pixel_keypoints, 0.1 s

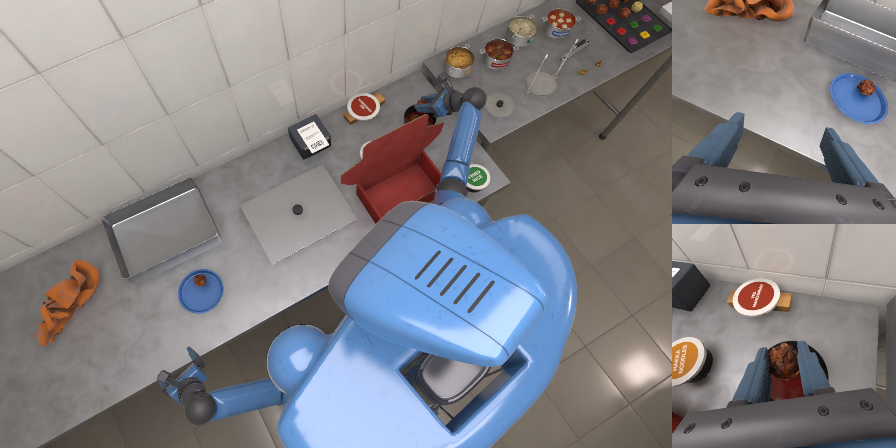R 306 -425 1653, -59 -14 80, 57 -77 29, 34. L -457 407 1346, -53 -24 81, 70 -67 26, 94. Base. Camera 1496, -2 -39 -92

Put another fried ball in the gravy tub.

R613322517585339519591326518 L353741500 B500500500
